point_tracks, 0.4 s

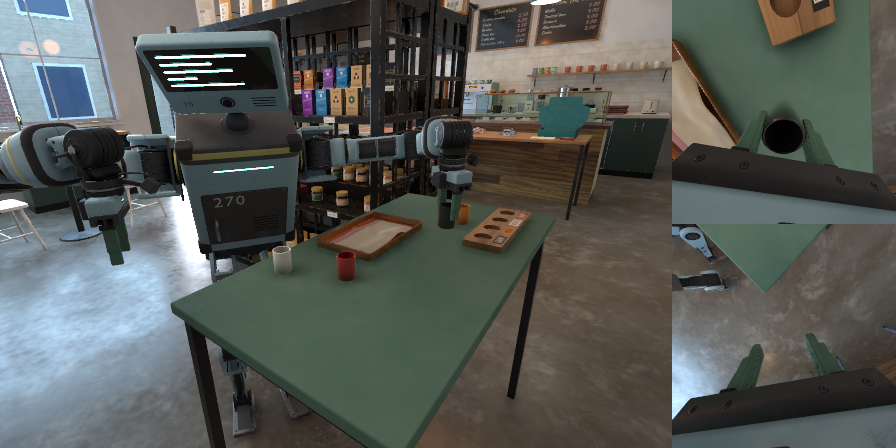R -435 56 711, 2 94 33, 35 31 -89, 60. L 303 -30 955, 3 94 34, 33 31 -89, 47. Base. Camera 437, -3 -94 -34
0: (105.4, 193.1, 0.671)
1: (123.2, 243.8, 0.746)
2: (115.4, 258.7, 0.675)
10: (450.4, 168.0, 0.913)
11: (454.6, 215.6, 0.925)
12: (439.5, 208.5, 0.984)
base: (0.000, 0.000, 0.000)

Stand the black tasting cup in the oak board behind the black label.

0: (105.5, 193.2, 0.671)
1: (123.2, 243.8, 0.746)
2: (115.3, 258.8, 0.675)
10: (477.3, 163.7, 0.959)
11: (479.9, 208.6, 0.975)
12: (466.3, 203.0, 1.026)
